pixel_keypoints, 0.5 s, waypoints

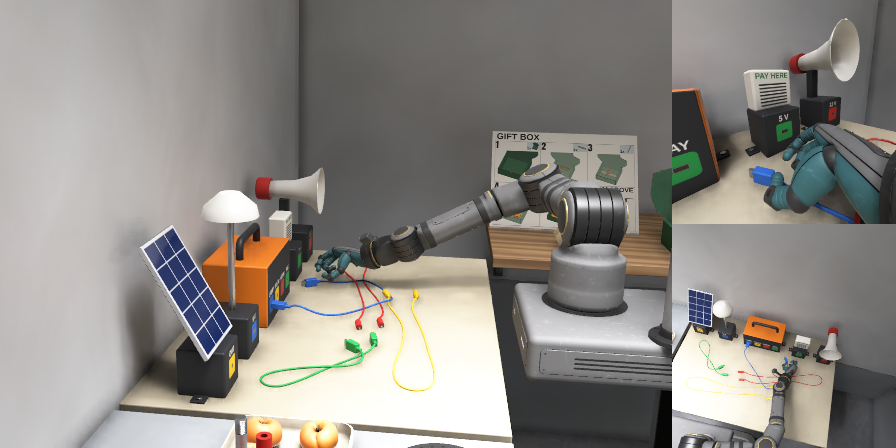R -38 116 1792, -76 64 -10, -42 -38 83, 10, tips 14 23 91, 14 56 92, 5 36 63. Base. Camera 579, 1 -97 -25

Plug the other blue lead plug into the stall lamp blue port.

R519534501482589502478581499t500500500i500500500m500500500 B500500500
